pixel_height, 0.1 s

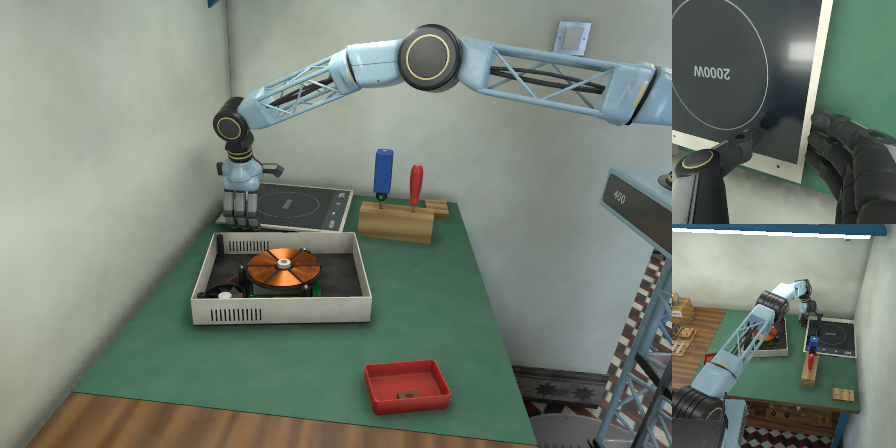R -213 520 1148, 3 96 27, -10 27 -96, 62, tips 0 -42 176, 30 44 178, 0 43 178, -30 42 178. Base. Camera 557, 2 43 90, 100 -4 0

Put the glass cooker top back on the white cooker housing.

R249209039502500499485t500500500i500490499m500493499r500496500 B500500500
